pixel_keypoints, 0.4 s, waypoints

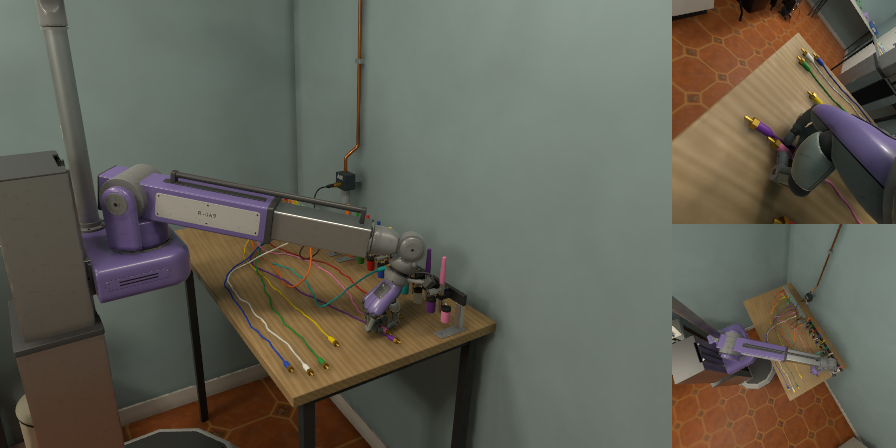R 122 271 1343, 14 85 50, -87 35 -35, 0, tips 17 35 104, 19 61 103, 7 37 87, -8 31 78, -18 32 70. Base. Camera 742, 0 -93 -36

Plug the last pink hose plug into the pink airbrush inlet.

R543606500551659501545664501t502513492i503488494m500498497r500500497l501499497 B500500500
